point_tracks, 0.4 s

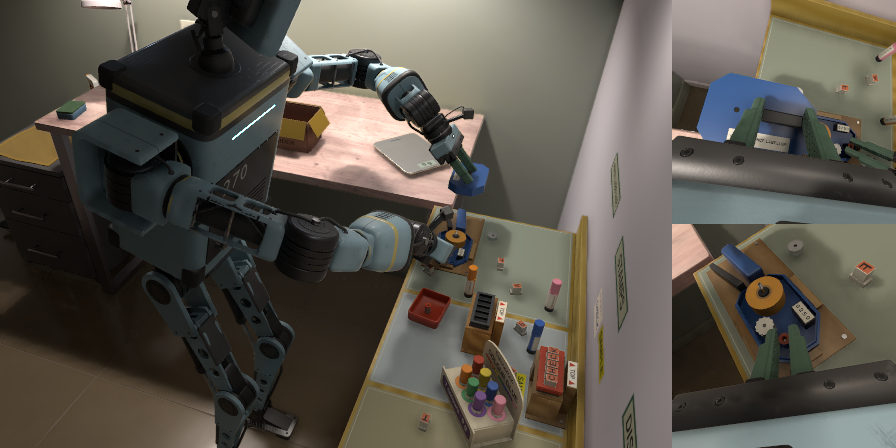R 266 64 1387, 53 19 83, 71 43 -56, 13. L 338 -128 1439, 62 74 26, -35 56 -75, 45. Base. Camera 1770, 0 -80 -59
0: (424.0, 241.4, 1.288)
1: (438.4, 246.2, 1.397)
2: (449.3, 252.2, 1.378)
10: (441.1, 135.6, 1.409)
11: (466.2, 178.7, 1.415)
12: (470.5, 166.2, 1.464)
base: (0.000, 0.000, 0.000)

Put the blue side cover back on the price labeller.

0: (424.3, 241.4, 1.288)
1: (437.0, 245.3, 1.399)
2: (451.3, 253.2, 1.375)
10: (441.3, 135.4, 1.408)
11: (466.8, 177.5, 1.418)
12: (470.5, 166.9, 1.460)
